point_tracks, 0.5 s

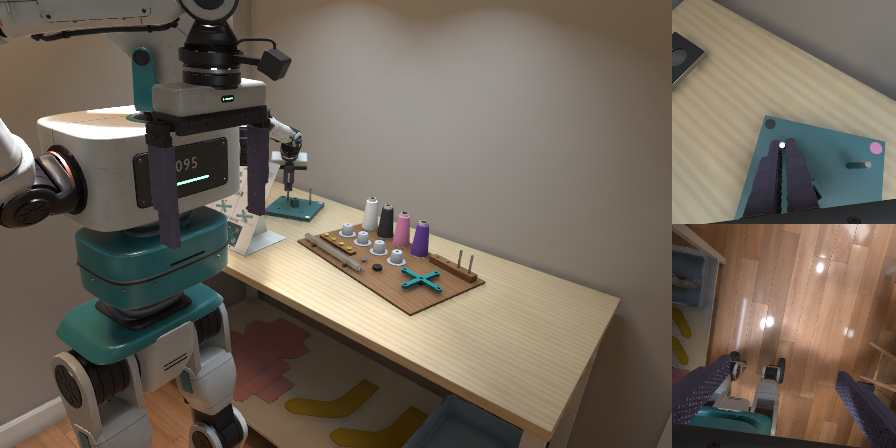R -149 -6 615, -6 92 39, -58 28 -76, 128. L -185 -144 1907, -10 62 78, 99 3 11, 6. Base. Camera 701, 6 -92 -39
0: (212.8, 122.5, 0.568)
1: (257.6, 203.3, 0.671)
2: (166.1, 236.3, 0.558)
10: (288.2, 163.9, 1.814)
11: (290.8, 186.1, 1.909)
12: (283.9, 185.9, 1.906)
base: (0.000, 0.000, 0.000)

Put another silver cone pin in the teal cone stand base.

0: (212.7, 122.6, 0.568)
1: (257.6, 203.4, 0.671)
2: (166.1, 236.5, 0.558)
10: (288.6, 165.1, 1.816)
11: (290.3, 187.2, 1.910)
12: (285.1, 187.0, 1.908)
